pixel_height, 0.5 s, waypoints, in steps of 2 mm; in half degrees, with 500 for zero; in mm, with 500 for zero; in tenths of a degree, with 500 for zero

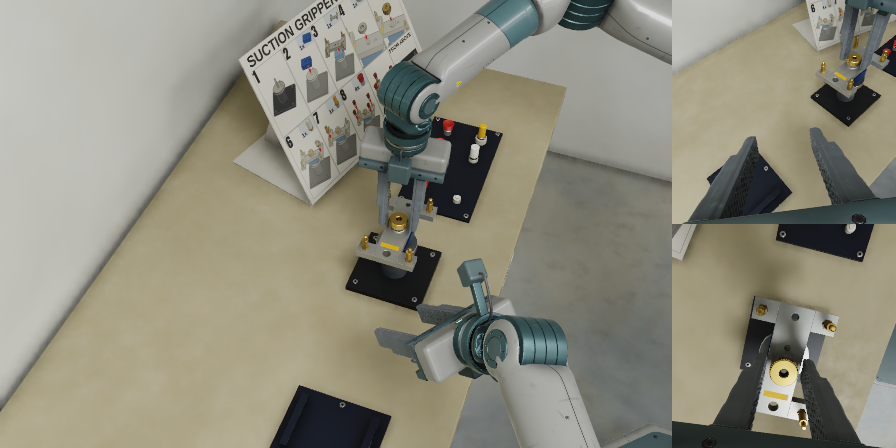R 108 1067 968, 0 100 0, 96 0 -27, 39. L 97 969 689, -41 68 61, 83 0 56, 58. Base. Camera 2062, 0 75 67, 100 -1 0

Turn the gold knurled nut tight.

R398217497500463500499 L404325547 B500500500
